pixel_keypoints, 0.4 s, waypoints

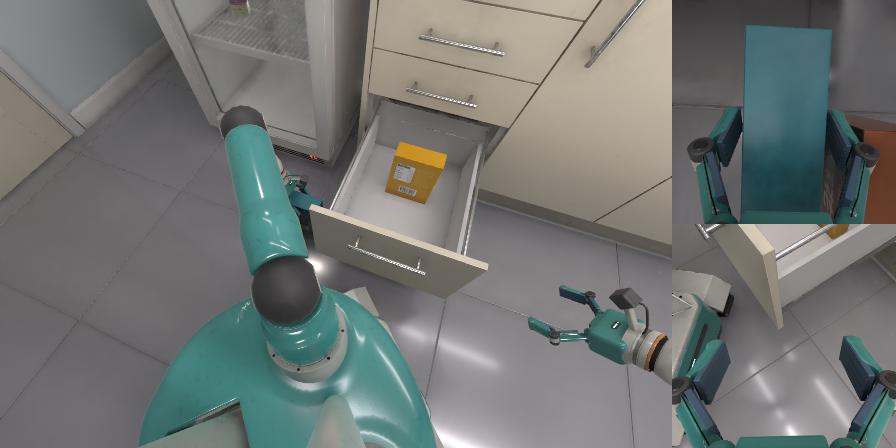R 429 167 568, -44 -21 87, 81 -52 28, 96. L -125 -75 1012, 44 57 70, -36 82 -44, 75. Camera 1034, 0 -47 -88

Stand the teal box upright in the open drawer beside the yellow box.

R785670500 L447435500461481504469456496
